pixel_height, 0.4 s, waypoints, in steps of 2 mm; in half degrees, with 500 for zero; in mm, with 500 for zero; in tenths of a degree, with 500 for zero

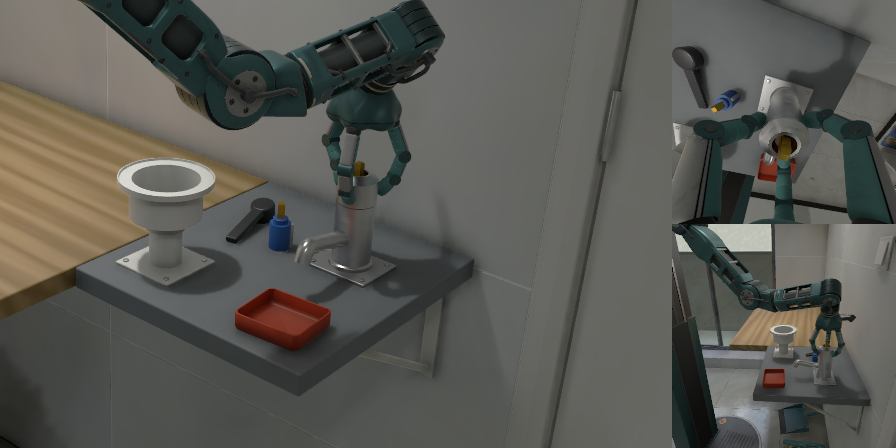R 75 604 1392, 0 100 0, 65 0 -76, 48, tips 0 -32 152, 29 17 152, -28 16 152. Base. Camera 1606, 3 43 90, 100 -8 0

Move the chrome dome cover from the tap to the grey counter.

R358169512500500500485t500533484i460477474m541476472 B500500500
